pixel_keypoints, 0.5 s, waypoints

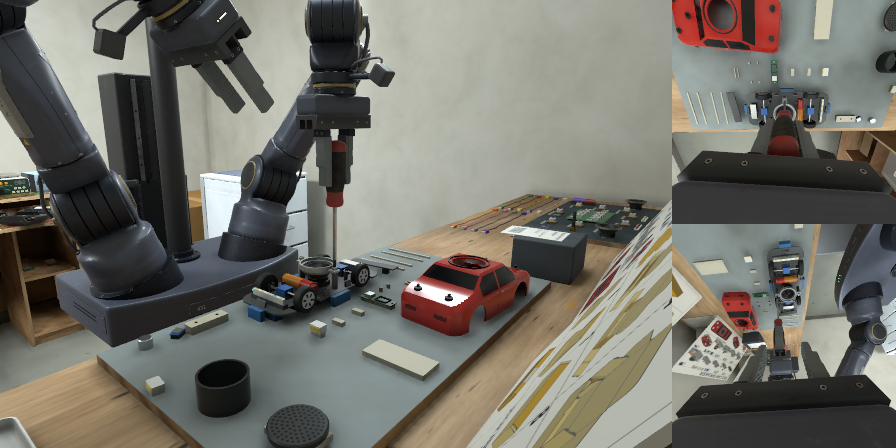R -111 -156 549, 45 60 66, -75 -15 65, 48. L -2 -72 668, 1 97 23, -73 16 -66, 29. Base. Camera 298, -1 -97 -23

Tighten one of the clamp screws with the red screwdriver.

R348186500429314500396317500 L497305499493427512502425485 B500500500
